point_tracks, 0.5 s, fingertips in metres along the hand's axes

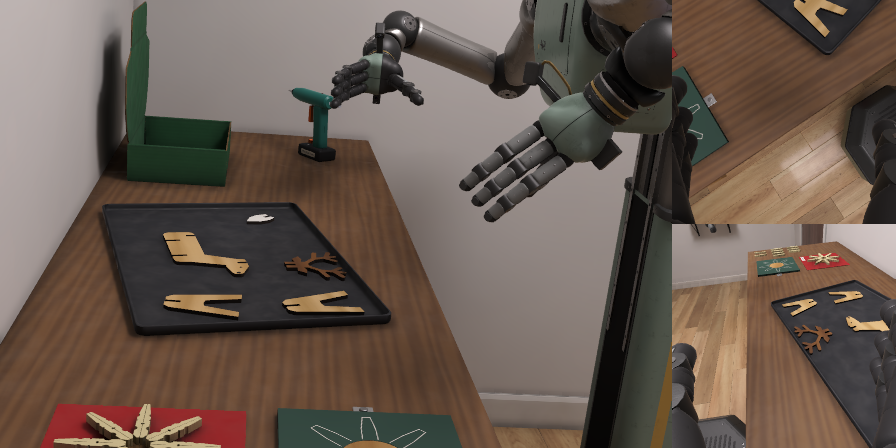R 73 -233 1775, -8 48 -88, -99 -10 4, 126, tips 0 -75 145, 23 74 147, 0 74 147, -23 74 147. L 208 -40 1182, -63 62 47, 53 -10 84, 126, tips 0 76 145, 23 -74 147, 0 -74 147, -23 -74 147. Base. Camera 554, 8 -95 -30
0: (378.3, 71.1, 1.880)
1: (416.0, 97.9, 1.772)
2: (335.2, 89.8, 1.777)
3 thumb: (0.000, -0.075, 0.145)
4 index: (0.023, 0.074, 0.147)
5 middle: (0.000, 0.074, 0.147)
6 ring: (-0.023, 0.074, 0.147)
10: (582.5, 122.4, 1.126)
11: (530.3, 185.7, 1.244)
12: (483.6, 194.2, 1.121)
13 thumb: (0.000, 0.076, 0.145)
14 index: (0.023, -0.074, 0.147)
15 middle: (0.000, -0.074, 0.147)
16 ring: (-0.023, -0.074, 0.147)
base: (0.000, 0.000, 0.000)

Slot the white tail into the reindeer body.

0: (380.2, 70.6, 1.881)
1: (417.9, 97.4, 1.773)
2: (337.2, 89.1, 1.778)
10: (586.0, 121.3, 1.127)
11: (533.4, 184.5, 1.244)
12: (487.1, 192.8, 1.121)
base: (0.029, 0.015, 0.029)
